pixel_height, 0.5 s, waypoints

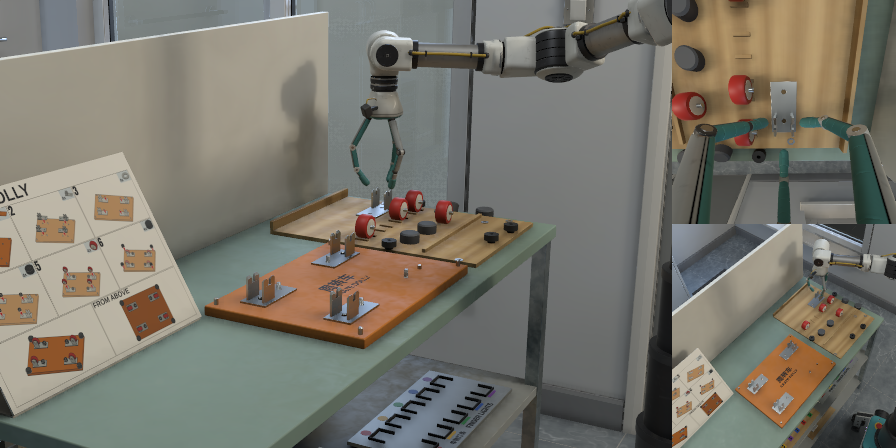R 106 561 2328, 0 100 0, -51 0 86, 55, tips 0 -34 199, 30 17 199, -29 17 199. Base. Camera 636, 0 27 96, 100 0 0

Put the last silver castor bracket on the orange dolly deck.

R381196037500498500501t500501500i499500500m500500500 B500500500
